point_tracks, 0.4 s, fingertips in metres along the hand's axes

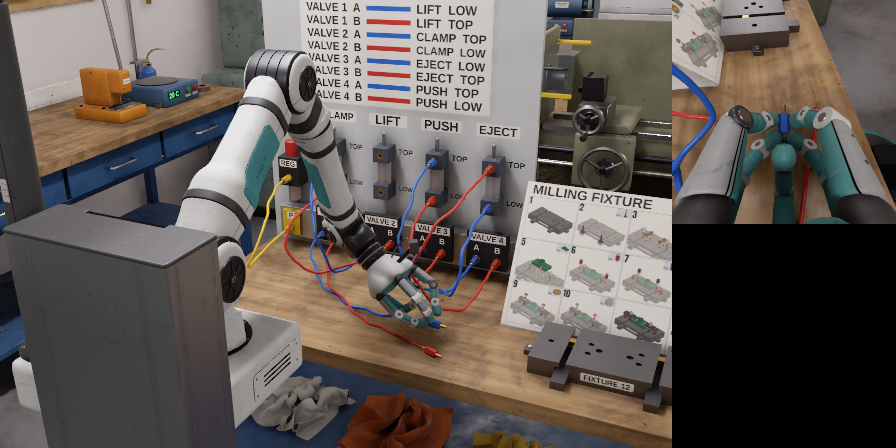R 178 187 1534, 64 74 -18, -74 66 8, 21, tips 0 -25 147, 23 -7 146, 7 8 145, 12 -17 93, -10 -4 144. Base. Camera 799, -3 -93 -38
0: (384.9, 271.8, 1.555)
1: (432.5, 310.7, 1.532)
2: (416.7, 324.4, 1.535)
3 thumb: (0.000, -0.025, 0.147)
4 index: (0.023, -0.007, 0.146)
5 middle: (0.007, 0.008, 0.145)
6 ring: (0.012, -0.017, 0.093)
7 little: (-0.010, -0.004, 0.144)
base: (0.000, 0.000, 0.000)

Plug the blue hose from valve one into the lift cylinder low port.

0: (370.7, 239.8, 1.518)
1: (417.4, 280.5, 1.507)
2: (407.4, 289.7, 1.508)
5 middle: (-0.002, 0.001, 0.138)
6 ring: (0.012, -0.017, 0.094)
7 little: (0.000, 0.002, 0.137)
